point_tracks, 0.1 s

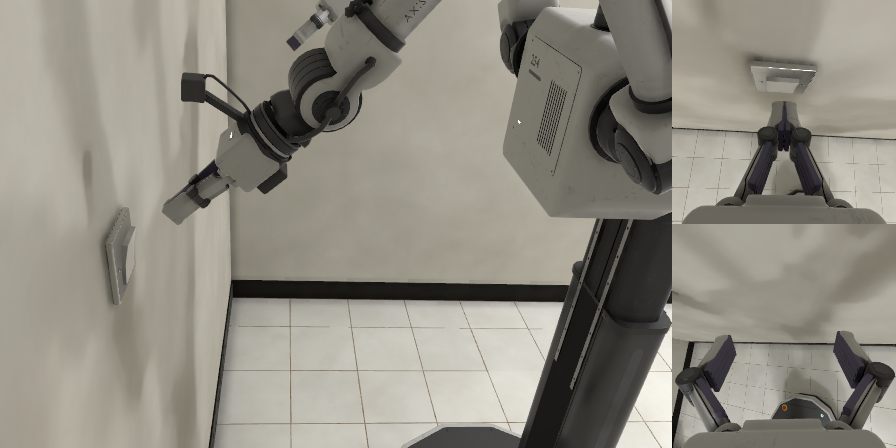R -82 -346 1165, -73 68 -4, -20 -16 97, 96. L -181 -18 700, -78 56 29, -8 -55 83, 0. Camera 1606, 7 -86 -50
0: (338.0, 0.5, 1.169)
1: (296.5, 38.4, 1.109)
2: (288.6, 46.2, 1.221)
10: (254.5, 144.9, 0.664)
11: (178.8, 202.4, 0.708)
12: (176.5, 211.7, 0.691)

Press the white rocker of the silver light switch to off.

0: (338.3, 0.6, 1.170)
1: (296.8, 38.3, 1.109)
2: (288.8, 46.1, 1.221)
10: (248.4, 148.3, 0.685)
11: (165.8, 200.2, 0.715)
12: (164.0, 208.6, 0.698)
